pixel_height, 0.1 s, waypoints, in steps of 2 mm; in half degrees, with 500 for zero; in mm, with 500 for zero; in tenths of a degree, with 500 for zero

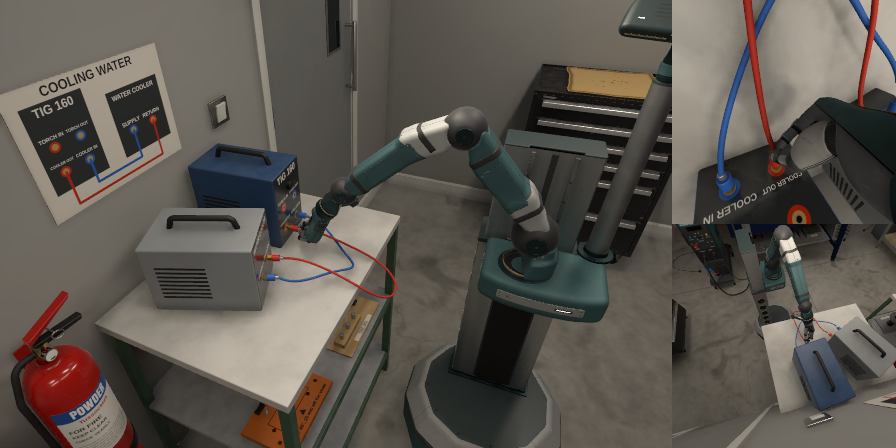R -127 812 1084, -56 45 70, -24 71 -66, 0, tips 15 40 124, 16 57 126, 7 43 69. Base. Camera 1725, -2 59 81, 100 3 0

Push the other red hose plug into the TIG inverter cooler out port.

R302228457500500500501t500498500i500499499m500500503 B501500499
